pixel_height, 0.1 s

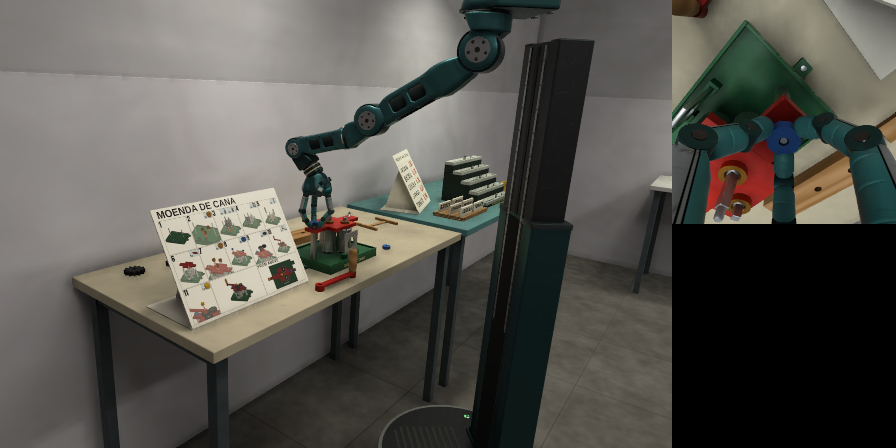R -50 429 1555, -2 100 1, -93 -3 38, 22, tips 0 -19 151, 16 9 151, -18 10 151. Base. Camera 576, 1 27 96, 100 -4 0

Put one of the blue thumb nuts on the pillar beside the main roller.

R314220149499558500485t499525485i475483482m529477476 B500500500
